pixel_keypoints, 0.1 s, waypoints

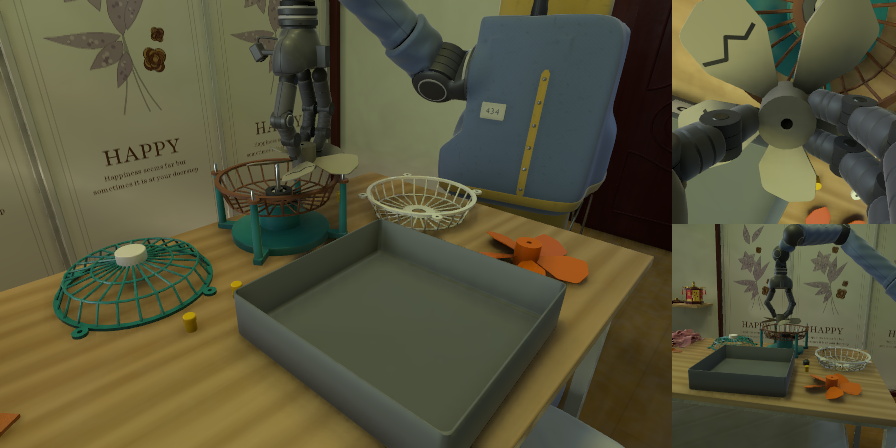R -56 -139 712, 1 90 44, 43 -40 81, 31, tips 0 -28 176, 15 26 178, -15 25 178. Base. Camera 384, -1 -90 -43

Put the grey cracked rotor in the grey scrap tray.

R475271464471390475484382458t500515495i500486496m500490497 B500500500
